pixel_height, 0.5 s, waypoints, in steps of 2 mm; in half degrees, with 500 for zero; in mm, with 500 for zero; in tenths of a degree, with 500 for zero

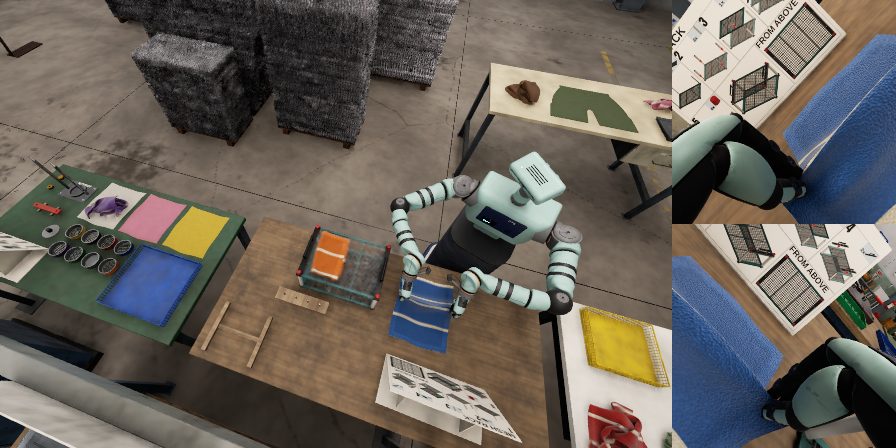R 337 1223 380, 0 100 0, -30 0 -96, 1, tips 12 29 105, 18 42 106, 3 43 106. L 544 1223 314, 0 100 0, 30 0 96, 0, tips 13 -28 105, 18 -40 105, 4 -42 105. Base. Camera 2125, 2 85 53, 100 -2 0

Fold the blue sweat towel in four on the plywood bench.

R406292481500501500499t503525490i499485493m501492496 L456307481500501500499t502476490i498514493m500508496 B500500500
